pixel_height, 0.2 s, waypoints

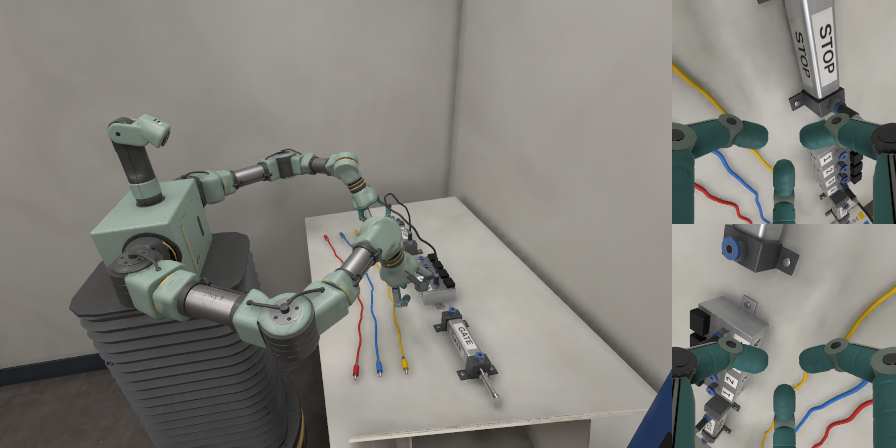R 137 622 708, 33 91 24, -94 33 4, 28, tips 0 -22 132, 19 11 133, -19 11 132. L 95 617 1048, 42 89 -17, 87 -34 35, 28, tips 0 22 132, 19 -11 133, -19 -11 133. Base. Camera 718, -5 49 87, 100 9 0

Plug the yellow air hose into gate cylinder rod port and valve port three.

R406300098469486514501i500500500m500500500 L371222101528518522501t500500500i499500500m500500500 B500500500
